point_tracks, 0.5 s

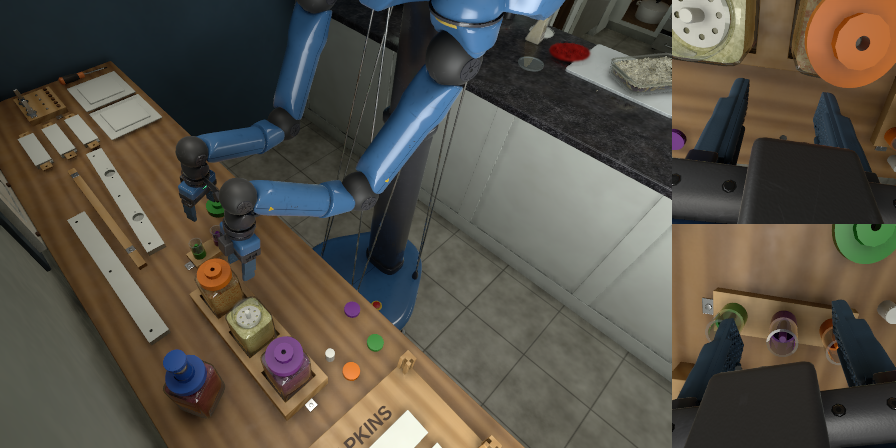R -384 -50 1191, -16 56 81, 47 -68 56, 74. L -227 100 997, -13 70 70, -64 -60 48, 54. Base. Camera 1913, 1 -62 -78
0: (195.8, 178.4, 1.094)
1: (189.5, 216.6, 1.165)
2: (211.0, 195.1, 1.217)
10: (238.6, 230.5, 0.912)
11: (231.9, 255.1, 1.014)
12: (248.5, 275.3, 0.979)
base: (0.000, 0.000, 0.000)

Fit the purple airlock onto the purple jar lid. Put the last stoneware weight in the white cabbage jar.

0: (198.6, 155.9, 1.215)
1: (193.8, 194.3, 1.276)
2: (201.4, 172.7, 1.335)
10: (225.6, 200.7, 1.007)
11: (218.7, 223.9, 1.110)
12: (227.1, 244.4, 1.069)
